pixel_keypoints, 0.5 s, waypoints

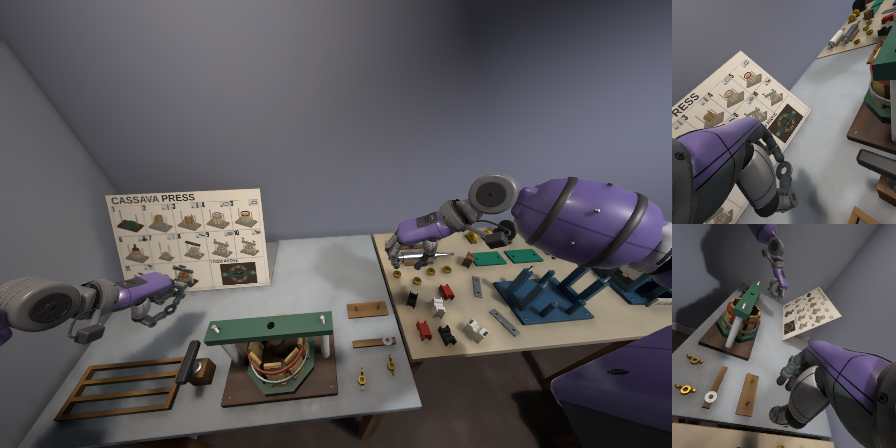R 164 90 517, -1 76 65, -97 -15 17, 31, tips 15 23 125, 24 69 126, 6 70 125, -10 40 66. L -384 200 522, -2 75 66, -38 61 -70, 11, tips 17 -28 107, 18 -63 109, 6 -44 64, -10 -42 58. Base. Camera 606, 0 -76 -65

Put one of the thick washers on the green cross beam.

R583497500583559499557553501t499500500r500500500 L328584267357639322367633296t500497498i501505498m500500500r500501501
